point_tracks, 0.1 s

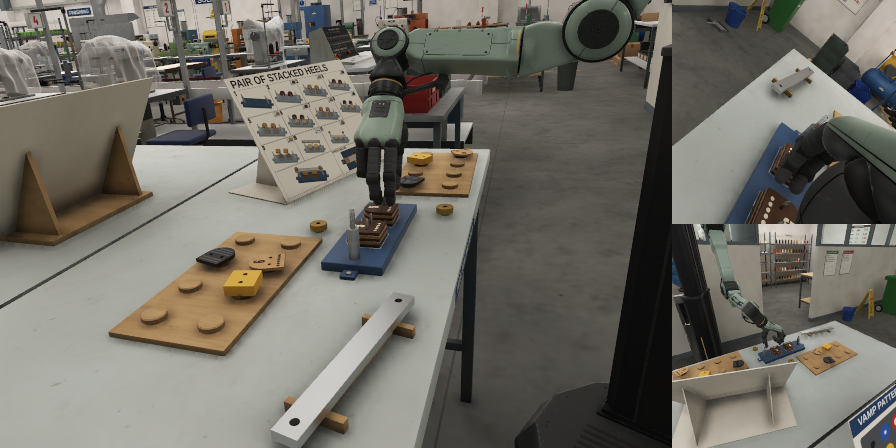R 98 -65 921, 7 92 38, -34 38 -86, 61, tips 19 16 149, 31 96 150, 8 96 150, -13 49 79. Base. Camera 368, -7 -92 -38
0: (386.5, 121.8, 0.876)
1: (394.0, 180.6, 0.956)
2: (383.2, 194.7, 0.886)
3: (0.019, 0.016, 0.149)
4: (0.031, 0.096, 0.150)
5: (0.008, 0.096, 0.150)
6: (-0.013, 0.049, 0.079)
base: (0.000, 0.000, 0.000)

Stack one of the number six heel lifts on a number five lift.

0: (401.9, 111.6, 0.880)
1: (411.4, 171.4, 0.957)
2: (395.6, 184.2, 0.891)
4: (0.031, 0.097, 0.150)
6: (-0.013, 0.049, 0.080)
